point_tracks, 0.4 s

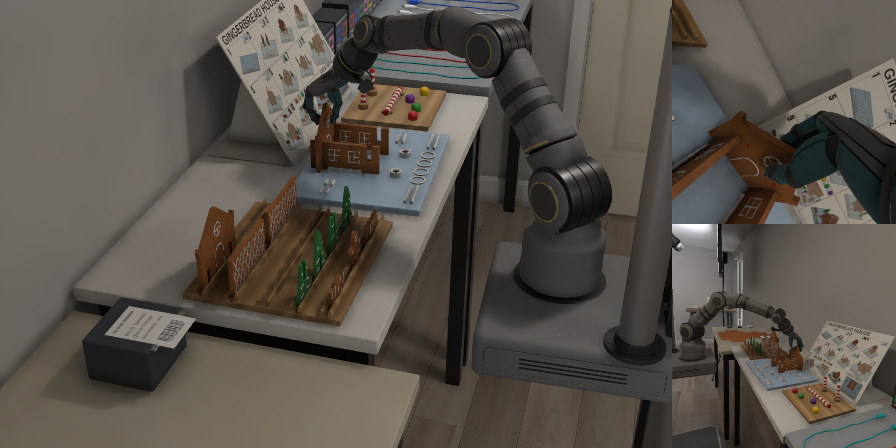R -22 -212 1916, 7 73 68, -99 -5 15, 16, tips 12 25 105, 17 54 105, 3 54 105. Base. Camera 1734, -2 -86 -51
0: (319.3, 66.9, 1.835)
1: (333.1, 117.7, 1.913)
2: (315.3, 117.2, 1.918)
3: (0.012, 0.025, 0.105)
4: (0.017, 0.054, 0.105)
5: (0.003, 0.054, 0.105)
base: (0.000, 0.000, 0.000)

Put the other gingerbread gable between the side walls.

0: (317.3, 48.1, 1.809)
1: (332.7, 100.4, 1.887)
2: (312.1, 99.8, 1.893)
3: (0.012, 0.022, 0.105)
4: (0.017, 0.056, 0.105)
5: (0.003, 0.056, 0.105)
